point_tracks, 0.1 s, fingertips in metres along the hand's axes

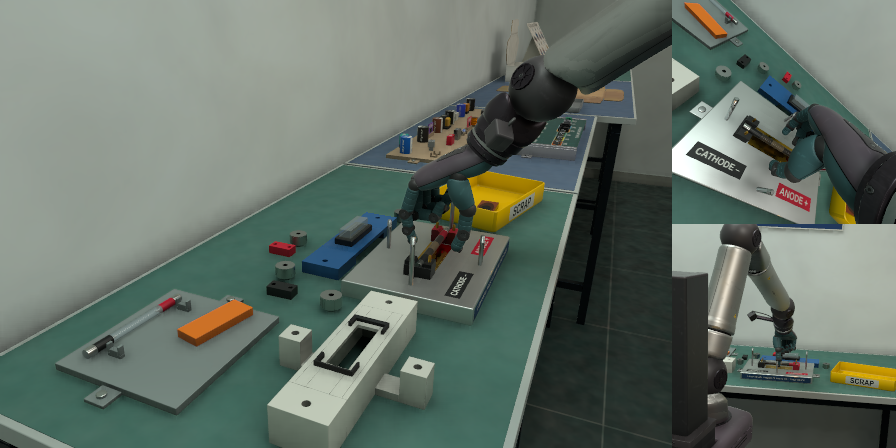R 135 20 764, 0 93 37, -90 -16 40, 30, tips 15 16 124, 15 78 125, 6 44 74, -10 40 66, -22 39 60. Camera 346, 0 -93 -36
0: (439.1, 152.4, 0.720)
1: (451.3, 240.7, 0.753)
2: (415.8, 234.6, 0.774)
3 thumb: (0.015, 0.016, 0.124)
4 index: (0.015, 0.078, 0.125)
5 middle: (0.006, 0.044, 0.074)
6 ring: (-0.010, 0.040, 0.066)
7 little: (-0.022, 0.039, 0.060)

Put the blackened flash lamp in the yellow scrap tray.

0: (438.8, 155.9, 0.721)
1: (448.5, 243.4, 0.757)
2: (418.2, 238.2, 0.774)
3 thumb: (0.015, 0.021, 0.124)
4 index: (0.015, 0.073, 0.125)
5 middle: (0.006, 0.043, 0.074)
7 little: (-0.021, 0.039, 0.060)
